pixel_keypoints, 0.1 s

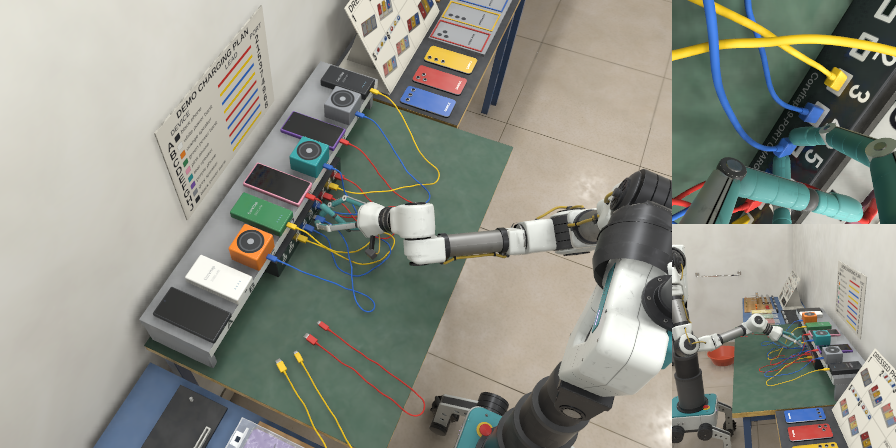R -34 -9 1624, -74 0 67, -52 -64 -57, 40, tips 0 54 154, 11 5 200, -13 5 201. Base. Camera 1385, -1 -55 -83

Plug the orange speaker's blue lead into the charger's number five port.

R519492501489500499479484504t500500500i485497495m515497495 B500500500
